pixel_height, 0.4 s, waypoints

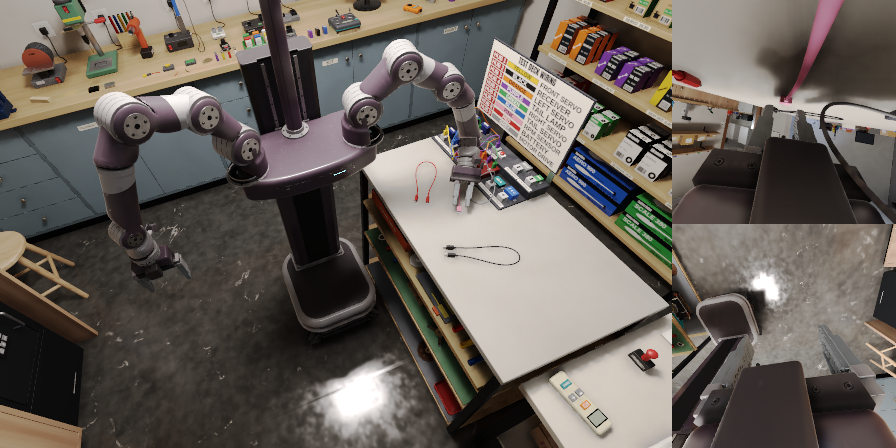R -546 857 516, 0 100 0, -93 0 -36, 94. L 360 946 830, -21 56 -80, 97 2 -25, 31. Base. Camera 978, -6 78 63, 100 8 0

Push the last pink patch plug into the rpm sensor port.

R168279121 L459204021500500500500 B500500500
